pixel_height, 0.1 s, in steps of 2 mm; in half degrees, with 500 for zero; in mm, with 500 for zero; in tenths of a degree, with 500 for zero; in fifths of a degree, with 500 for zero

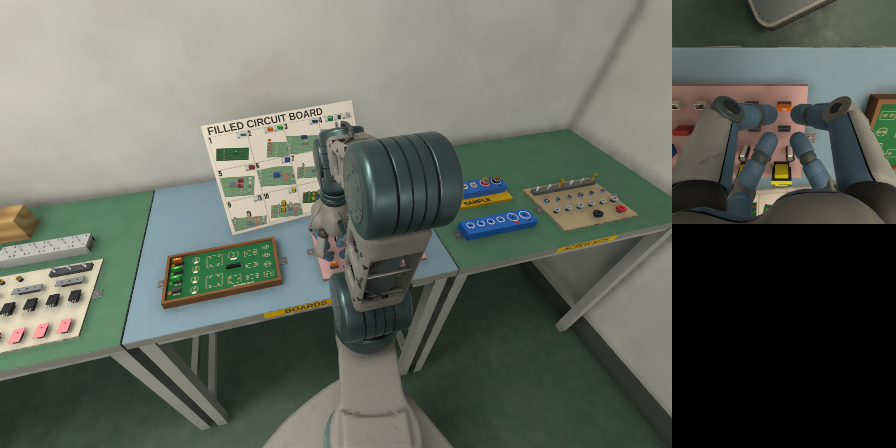R -3 591 499, 0 100 0, -86 0 51, 27, tips 0 -23 157, 23 0 158, 0 23 157, -23 0 158. Base. Head -37 45. Camera 1436, 0 71 70, 100 0 0

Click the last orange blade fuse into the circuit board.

R333250419500500500501t500500500i499500500m500500500r499500500 B500500500 E500500
